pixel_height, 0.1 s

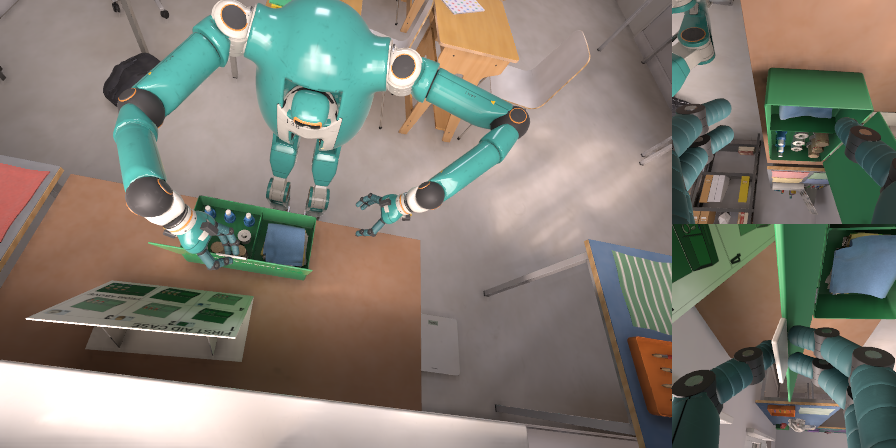R -120 728 251, 50 86 -13, 11 8 99, 5, tips 0 -11 144, 12 11 146, -12 10 145. L 235 829 430, -57 82 6, -11 0 -99, 80, tips 0 49 146, 12 -48 147, -12 -48 147. Base. Camera 1028, 17 89 43, 98 -18 0

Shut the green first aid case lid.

R229253301500499500501t500501500i500500500m500502501 L360218198500500500501t500501500i500500500m500499500 B500500500
